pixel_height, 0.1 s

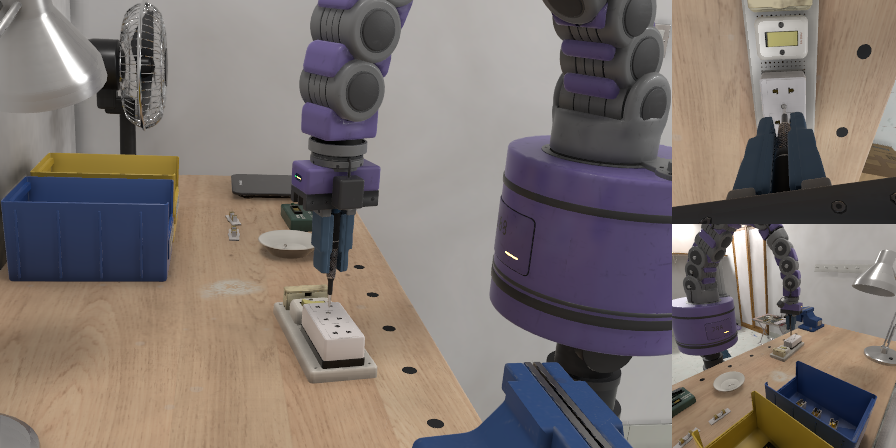R 13 321 891, 0 100 0, 91 0 42, 14. Base. Camera 443, 2 29 96, 100 -6 0

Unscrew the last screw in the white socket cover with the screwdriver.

R331259122500558500491 B500500500
